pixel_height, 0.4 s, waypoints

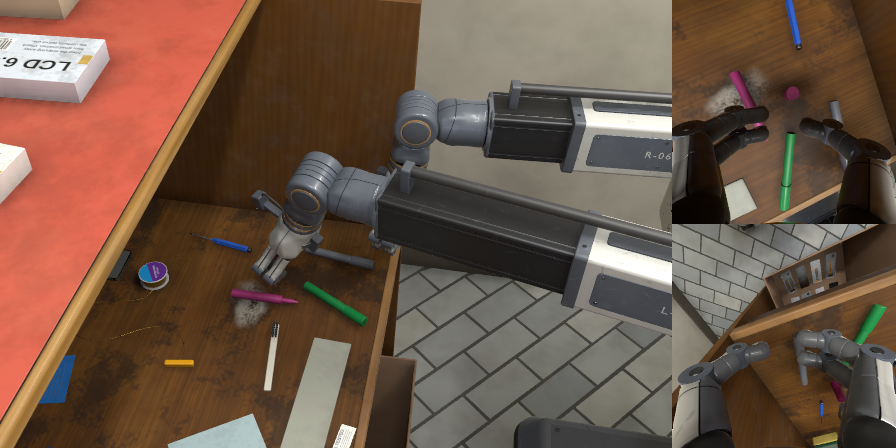R 92 883 895, -9 100 1, -47 -3 -88, 26, tips 0 -22 129, 12 21 130, -12 21 130. L -87 887 846, -23 93 29, 61 -9 79, 30, tips 0 24 130, 12 -22 130, -12 -23 131. Camera 949, 0 69 73, 100 0 0

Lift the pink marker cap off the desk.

R392237066500500500499t500500500i500500500m500500500 L280261044488505502501t500500500i500499500m500500500
